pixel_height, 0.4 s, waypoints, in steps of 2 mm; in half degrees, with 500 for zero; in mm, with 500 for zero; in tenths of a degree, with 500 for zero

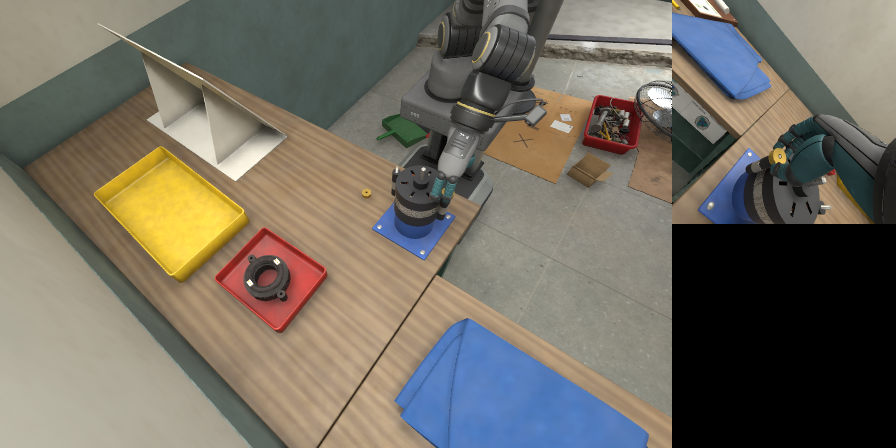R 149 472 354, 0 100 0, -62 0 -78, 12, tips 9 28 104, 20 53 105, 4 52 103. Base. Camera 1420, -8 84 53, 100 10 0

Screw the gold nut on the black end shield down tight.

R446192474500529501488t509524489i498488496m501496498 B500500500
